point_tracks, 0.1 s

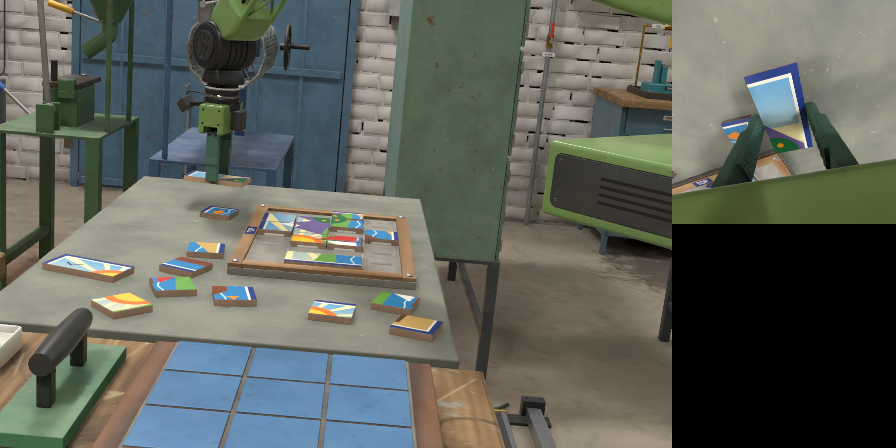R -221 -88 1779, -8 97 24, 21 -22 95, 54. Base. Camera 391, 8 -97 -24
0: (220.1, 111.8, 1.750)
1: (209.9, 179.3, 1.743)
2: (223.1, 172.4, 1.814)
base: (0.000, 0.000, 0.000)

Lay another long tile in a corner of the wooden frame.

0: (246.8, 116.0, 1.715)
1: (239.0, 184.5, 1.713)
2: (247.4, 178.2, 1.774)
